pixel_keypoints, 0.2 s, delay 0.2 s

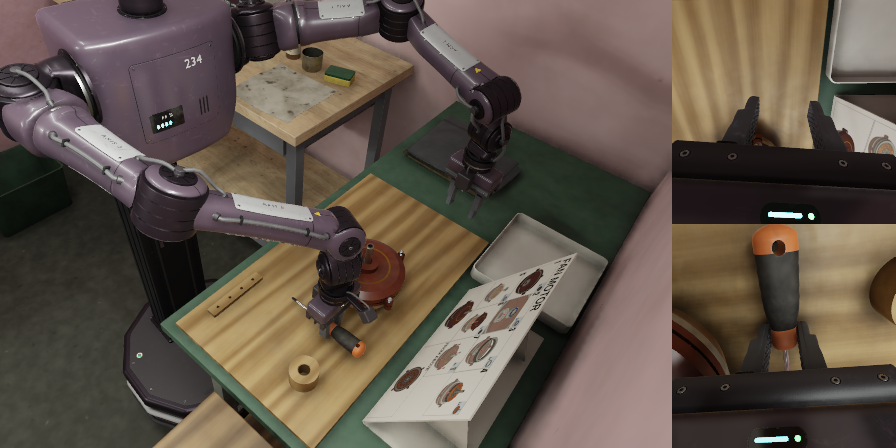R -13 218 1033, -9 69 72, -66 50 -56, 26. L 288 -42 1116, -8 69 72, 70 55 -45, 50. Base. Camera 924, 8 -69 -72

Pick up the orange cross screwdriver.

R490579460493626458488637471 L637411496634486494607459497 B500500500
